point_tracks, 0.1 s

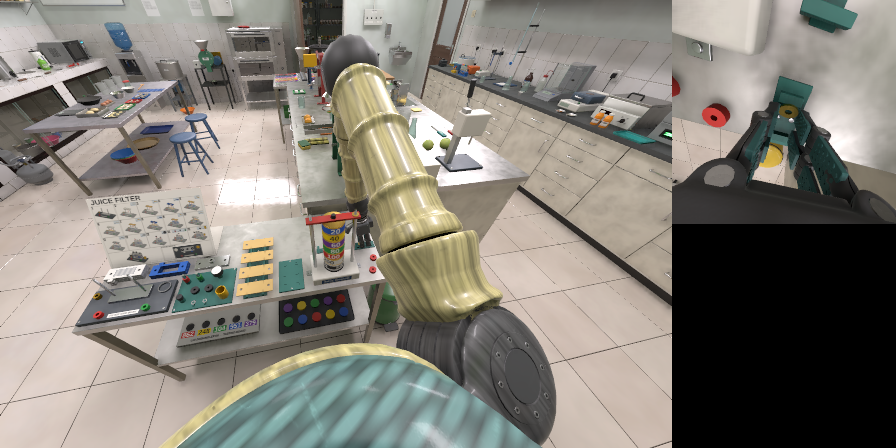R 130 79 1032, 20 68 70, -18 -68 71, 23. Base. Head -41 44. Camera 803, 0 -72 -69
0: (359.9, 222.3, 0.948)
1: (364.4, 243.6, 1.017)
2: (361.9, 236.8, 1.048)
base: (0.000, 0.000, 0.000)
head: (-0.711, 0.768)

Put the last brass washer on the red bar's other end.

0: (360.0, 222.1, 0.948)
1: (364.2, 242.9, 1.019)
2: (362.1, 237.2, 1.045)
